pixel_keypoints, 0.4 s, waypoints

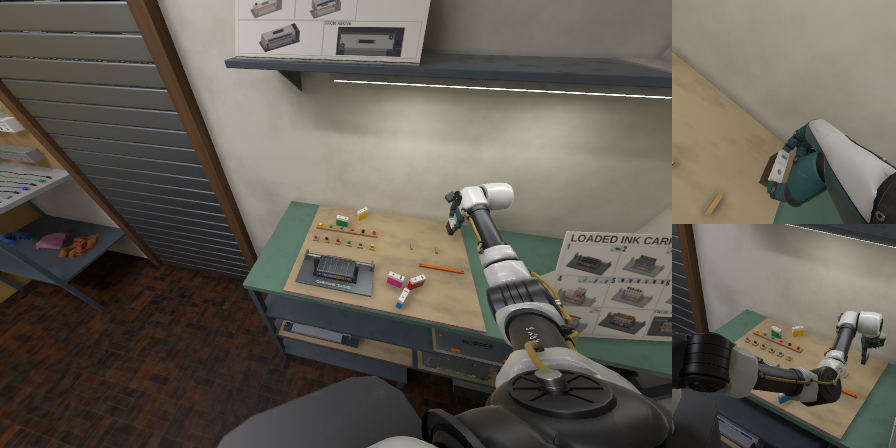R 431 -8 824, 0 72 69, 14 -69 71, 28, tips 15 15 125, 15 72 125, 6 44 71, -10 40 63, -21 39 57. Base. Camera 665, 0 -72 -69

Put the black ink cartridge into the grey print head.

R621443433612491445606482433t501521496i503479495m500500496r500500496l500500497 B500500500
